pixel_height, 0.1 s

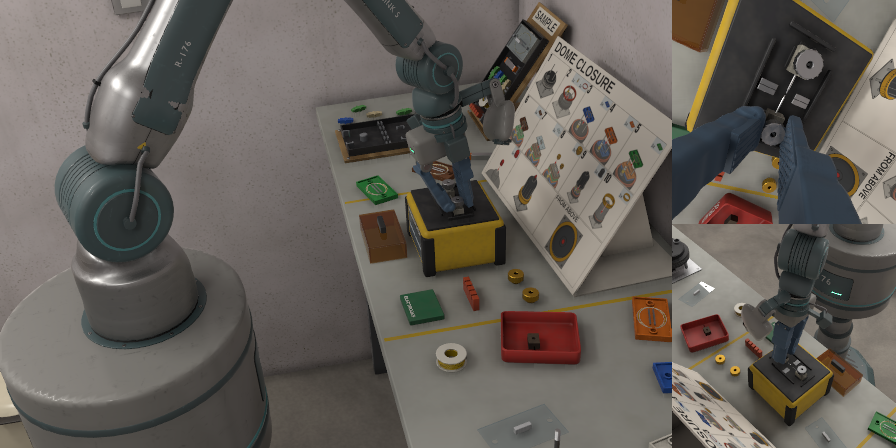R 138 690 1137, 19 98 6, 93 -20 30, 18. Camera 806, -6 53 84, 99 10 0

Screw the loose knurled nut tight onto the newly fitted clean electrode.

R461197116500502500482
